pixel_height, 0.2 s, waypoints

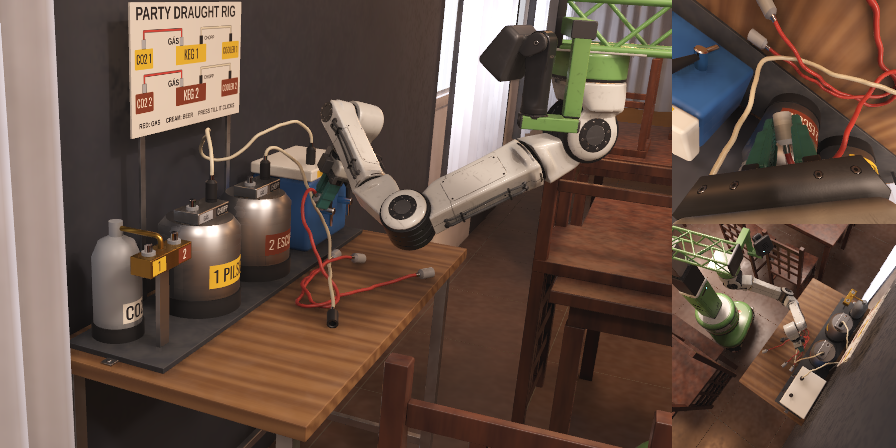R -6 502 1824, -37 90 21, 32 33 -89, 23. Camera 696, 2 29 96, 100 -6 0

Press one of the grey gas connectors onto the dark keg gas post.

R308188224491516520477
